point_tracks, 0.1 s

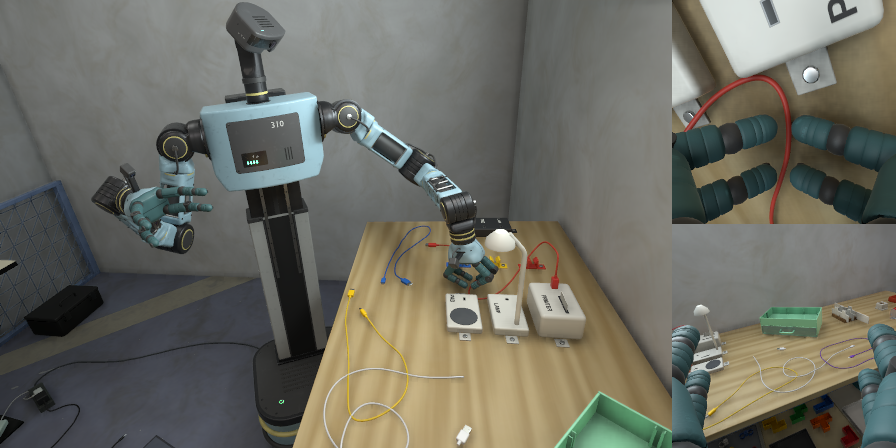R -303 -16 748, 84 21 -50, -53 51 -68, 112, tips 19 -66 131, 19 66 131, -19 66 131, -19 -66 131. L 351 162 1000, 28 91 30, -77 2 64, 7, tips 19 12 109, 19 -12 109, -19 -12 109, -19 12 109. Base. Camera 617, -11 -90 -43
0: (140.1, 203.4, 0.808)
1: (203.0, 198.7, 0.792)
2: (147.6, 233.0, 0.703)
3: (0.019, -0.066, 0.131)
4: (0.019, 0.066, 0.131)
5: (-0.019, 0.066, 0.131)
6: (-0.019, -0.066, 0.131)
10: (463.5, 244.1, 0.964)
11: (466.6, 285.6, 1.009)
12: (477.2, 286.5, 0.991)
13: (0.019, 0.012, 0.109)
14: (0.019, -0.012, 0.109)
15: (-0.019, -0.012, 0.109)
16: (-0.019, 0.012, 0.109)
base: (0.000, 0.000, 0.000)

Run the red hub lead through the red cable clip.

0: (140.2, 203.5, 0.808)
1: (203.1, 198.7, 0.792)
2: (147.7, 232.9, 0.703)
10: (463.3, 248.0, 0.968)
11: (466.4, 289.2, 1.013)
12: (477.0, 290.1, 0.995)
